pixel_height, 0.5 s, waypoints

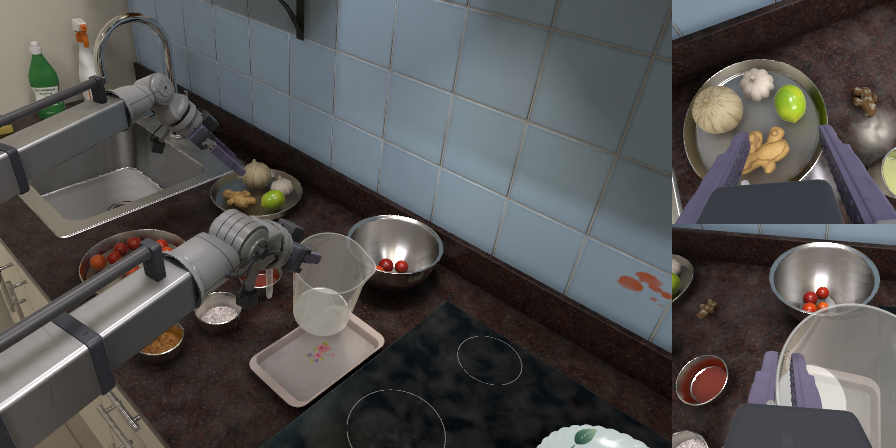R -19 585 735, 36 63 68, 82 13 -56, 11. L -198 619 1096, 57 78 27, 43 0 -90, 61. Camera 749, 2 58 82, 100 -4 0

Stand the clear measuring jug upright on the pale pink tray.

R298274145478497488490 L234162129500500500500
